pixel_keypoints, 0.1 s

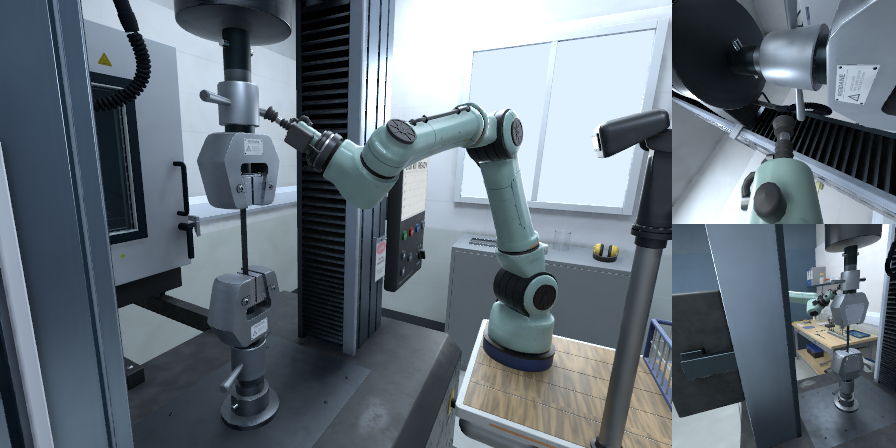R -112 -184 557, -83 -55 -3, -53 78 35, 40. Camera 541, 2 -98 -20

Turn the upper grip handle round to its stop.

R467398427413311452396364447
